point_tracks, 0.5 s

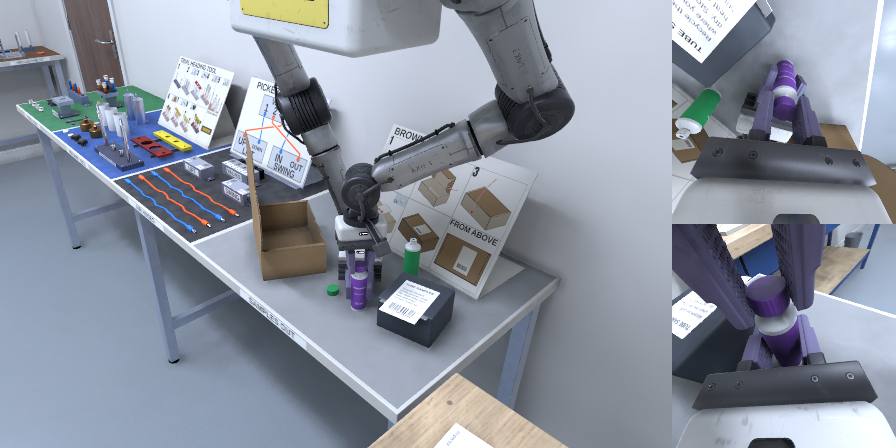R 48 139 1051, -7 64 -77, -100 -3 6, 33. L 49 81 1023, 0 87 49, -99 8 -14, 26. Base. Camera 688, 0 -87 -49
0: (359.7, 250.2, 1.143)
1: (370.5, 289.4, 1.049)
2: (345.5, 288.3, 1.052)
10: (360.2, 210.7, 0.963)
11: (347.8, 263.3, 1.019)
12: (369.8, 261.2, 1.026)
base: (0.000, 0.000, 0.000)

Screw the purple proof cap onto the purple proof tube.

0: (359.8, 250.0, 1.142)
1: (369.6, 289.1, 1.049)
2: (346.7, 288.2, 1.052)
10: (360.2, 210.7, 0.964)
11: (349.5, 259.7, 1.032)
12: (368.3, 265.1, 1.014)
